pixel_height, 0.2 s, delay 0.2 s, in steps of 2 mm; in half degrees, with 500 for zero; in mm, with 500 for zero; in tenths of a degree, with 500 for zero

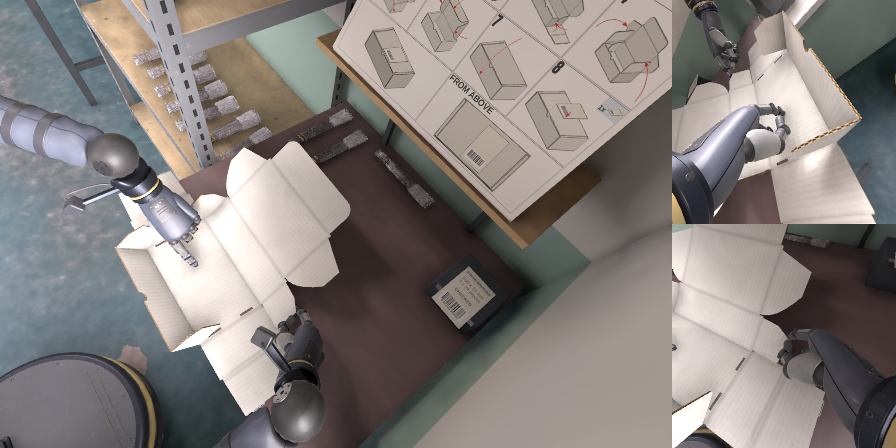R -21 717 129, -53 82 22, 67 25 70, 0, tips 33 78 94, 29 110 122, 5 40 64, -10 37 59, -22 38 54. L -239 727 332, 2 98 19, -70 -12 70, 0, tips 33 -78 94, 30 -111 121, 5 -40 64, -10 -38 59, -22 -38 55. Base. Camera 1528, 11 88 46, 99 -13 0

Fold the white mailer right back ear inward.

R257329423478488476501t501500500i500501499m500500500r500500500l500500500 L179237390506501507500i500532506m500500500r500500500l500500500 B500500500
